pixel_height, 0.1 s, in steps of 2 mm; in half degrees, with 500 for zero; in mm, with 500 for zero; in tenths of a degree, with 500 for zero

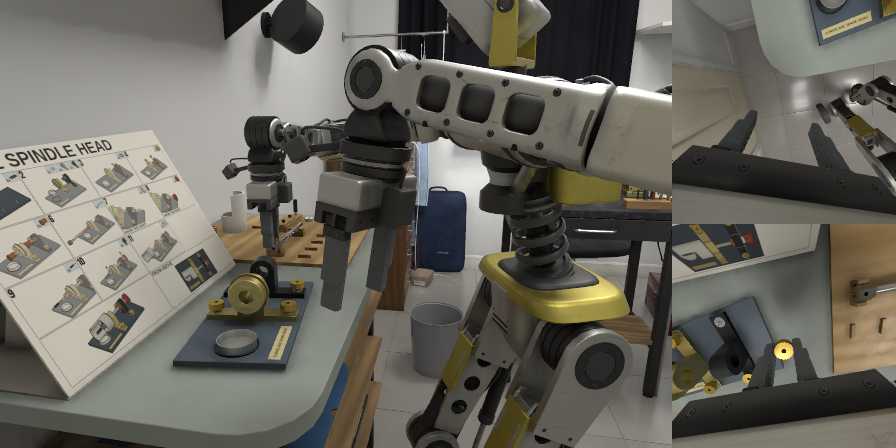R -135 279 930, 1 100 0, 19 -1 98, 24. L 16 198 479, -15 99 -2, 59 10 80, 72. Base. Camera 1229, -1 26 97, 100 2 0

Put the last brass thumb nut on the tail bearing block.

R249244477500461500490 L355287515500500500500 B500500500
